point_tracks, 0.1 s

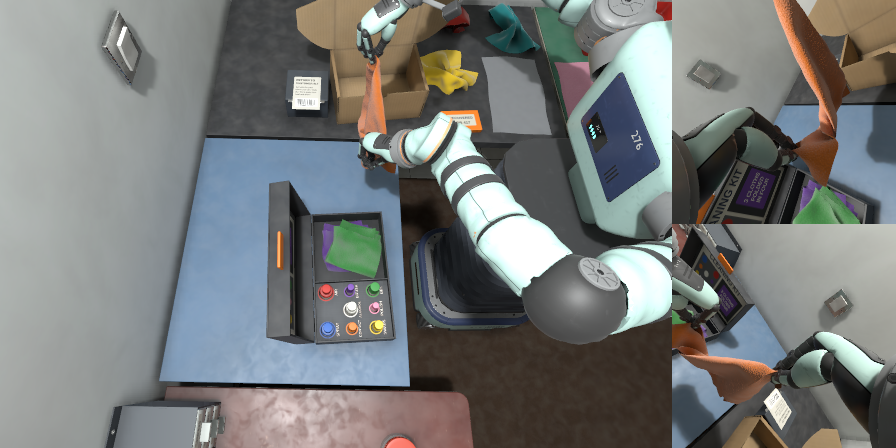R 71 -320 697, -2 39 92, -96 24 -12, 0, tips 12 36 105, 18 41 105, 4 39 106. L 73 -126 745, -9 34 93, 85 52 -11, 0, tips 12 -34 104, 19 -40 105, 4 -34 103. Base. Camera 870, 2 -39 -92
0: (380.3, -4.1, 0.587)
1: (377.0, 55.2, 0.699)
2: (367.1, 57.1, 0.696)
3: (0.012, 0.036, 0.105)
4: (0.018, 0.041, 0.105)
5: (0.004, 0.039, 0.106)
10: (383.1, 126.9, 0.633)
11: (374.7, 163.9, 0.744)
12: (366.3, 159.0, 0.746)
13: (0.012, -0.034, 0.104)
14: (0.019, -0.040, 0.105)
15: (0.004, -0.034, 0.103)
base: (0.000, 0.000, 0.000)

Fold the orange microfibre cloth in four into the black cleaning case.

3: (0.016, 0.063, 0.093)
4: (0.016, 0.023, 0.096)
5: (0.004, 0.031, 0.101)
10: (385.2, 130.3, 0.642)
11: (375.0, 165.2, 0.754)
12: (366.8, 159.9, 0.756)
13: (0.015, -0.056, 0.093)
14: (0.016, -0.024, 0.097)
15: (0.004, -0.030, 0.101)
